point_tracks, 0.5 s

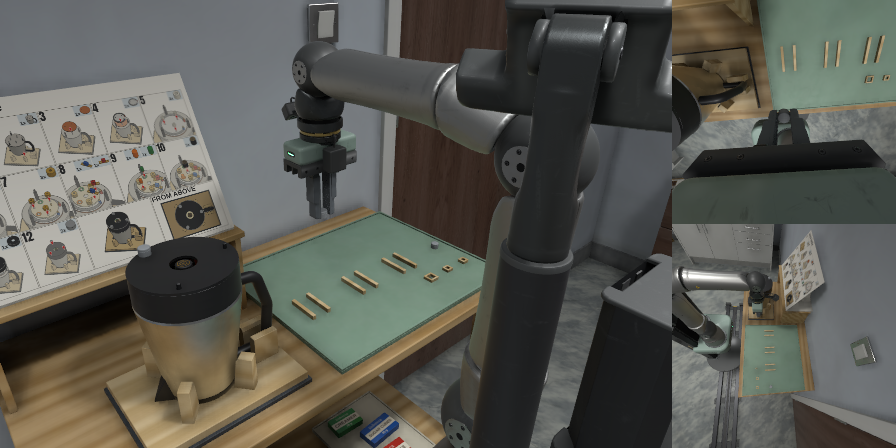R -23 -26 859, 1 89 46, 77 -30 57, 17. Base. Camera 620, 0 -89 -45
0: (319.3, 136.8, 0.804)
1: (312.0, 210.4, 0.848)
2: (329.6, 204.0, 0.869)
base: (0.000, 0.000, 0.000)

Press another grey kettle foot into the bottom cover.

0: (241.7, 139.4, 0.696)
1: (242.7, 221.9, 0.745)
2: (254.7, 217.9, 0.756)
